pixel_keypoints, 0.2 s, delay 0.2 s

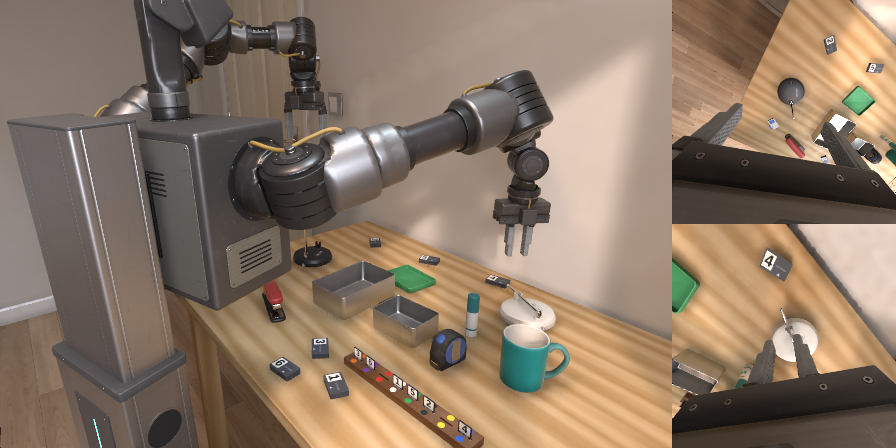R 421 61 1058, 2 94 34, 100 -3 3, 26. L -87 -259 1320, 3 94 34, 81 18 -56, 110. Base. Camera 566, -3 -94 -34

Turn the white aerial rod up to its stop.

R685491512670564510689561514 L467302500 B500500500
